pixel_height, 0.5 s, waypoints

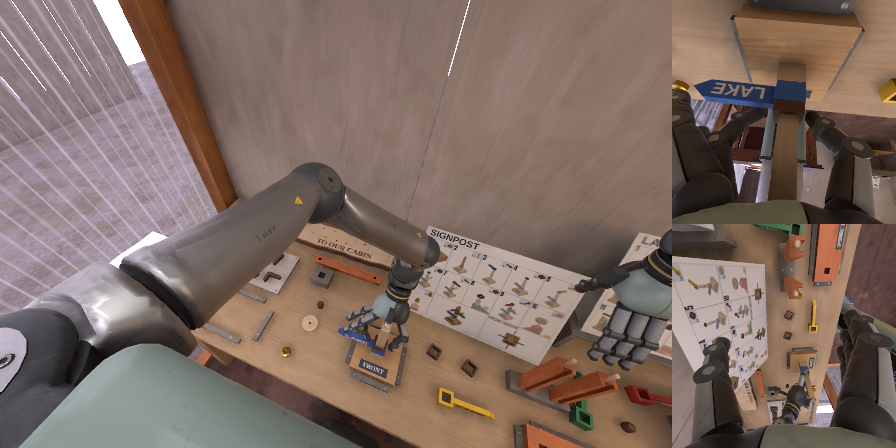R 496 478 202, -2 100 -5, -33 -6 -94, 126, tips 0 -75 145, 23 74 147, 0 74 147, -23 74 147. L 117 719 246, -24 87 -44, 92 5 -40, 49, tips 0 35 145, 23 -99 132, 0 -32 146, -23 -95 135. Base. Camera 835, 0 73 69, 100 0 0

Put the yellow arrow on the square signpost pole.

R591321349t500504500i500496500m500496500r500496500 L380337122499499500501t500501500i500497498m500501500r500493494 B500500500
